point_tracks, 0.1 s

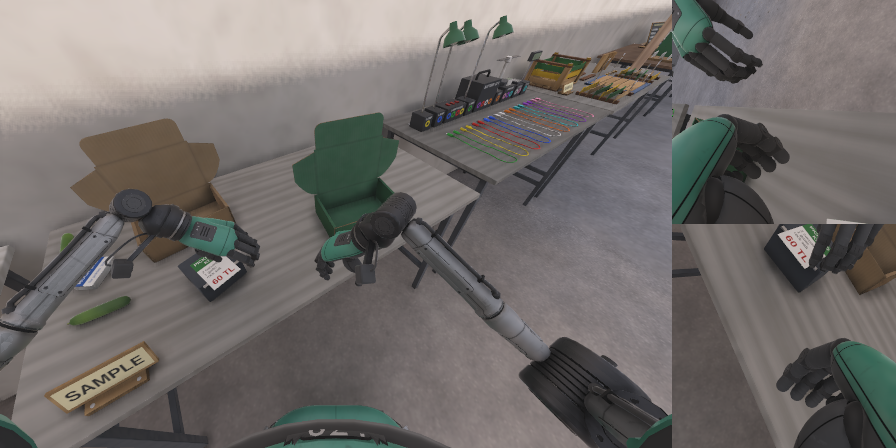R 14 119 525, 13 72 68, -92 -16 35, 58, tips 15 10 124, 21 83 125, 4 83 125, -12 84 122, -27 86 109. L -239 85 555, 5 49 87, -99 -7 9, 68, tips 15 -5 124, 21 -88 125, 4 -88 125, -13 -89 122, -26 -87 110. Base. Head 0 43. Camera 1377, 0 -69 -72
0: (334.0, 240.5, 0.443)
1: (358.1, 280.6, 0.512)
2: (325.4, 272.3, 0.539)
3: (0.015, 0.010, 0.124)
4: (0.021, 0.083, 0.125)
5: (0.004, 0.083, 0.125)
6: (-0.012, 0.084, 0.122)
7: (-0.027, 0.086, 0.109)
10: (206.9, 236.9, 0.451)
11: (215.8, 257.5, 0.559)
12: (251.4, 260.6, 0.551)
13: (0.015, -0.005, 0.124)
14: (0.021, -0.088, 0.125)
15: (0.004, -0.088, 0.125)
16: (-0.013, -0.089, 0.122)
17: (-0.026, -0.087, 0.110)
base: (0.000, 0.000, 0.000)
head: (0.000, 0.750)

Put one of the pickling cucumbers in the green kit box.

0: (333.9, 240.4, 0.444)
1: (358.1, 280.5, 0.512)
2: (325.4, 272.2, 0.539)
6: (-0.012, 0.083, 0.121)
10: (207.0, 236.8, 0.451)
11: (215.9, 257.5, 0.560)
12: (251.4, 260.5, 0.552)
13: (0.015, -0.006, 0.124)
14: (0.021, -0.087, 0.125)
16: (-0.013, -0.089, 0.121)
17: (-0.027, -0.091, 0.108)
base: (-0.022, 0.040, -0.058)
